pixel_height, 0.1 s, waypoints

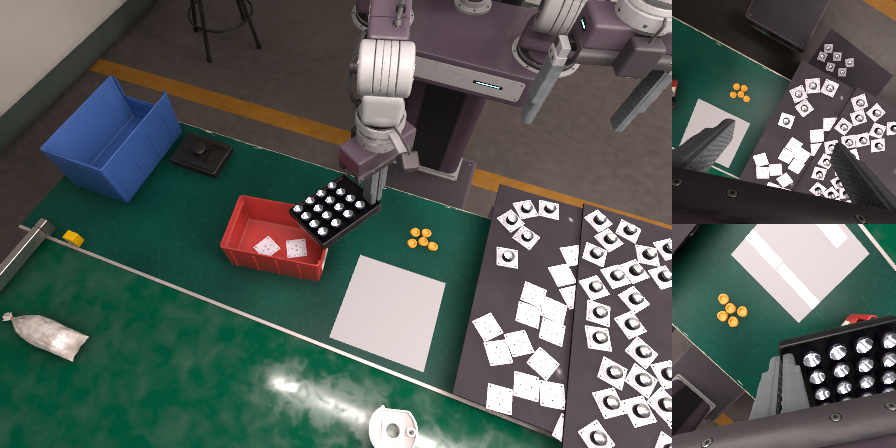R 68 597 406, 2 100 -2, -79 1 -61, 2. L 326 405 405, -1 100 0, 99 1 -11, 110. Camera 766, 1 87 50, 100 -1 0

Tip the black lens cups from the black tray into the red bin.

R362197177490533493498 L573115362
